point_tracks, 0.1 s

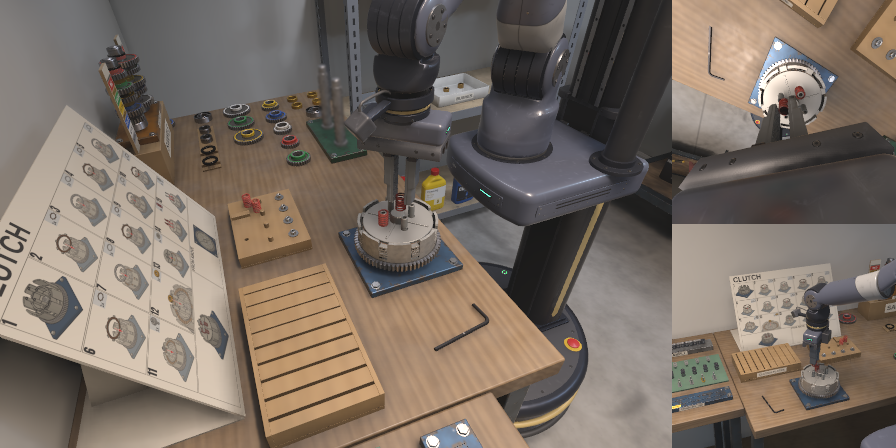R 93 -44 567, 7 78 63, -89 -23 39, 15. Base. Camera 1344, -8 -78 -63
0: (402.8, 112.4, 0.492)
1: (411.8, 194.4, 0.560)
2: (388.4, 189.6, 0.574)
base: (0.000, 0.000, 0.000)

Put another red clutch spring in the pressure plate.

0: (407.3, 120.7, 0.496)
1: (411.0, 200.2, 0.567)
2: (397.7, 197.4, 0.575)
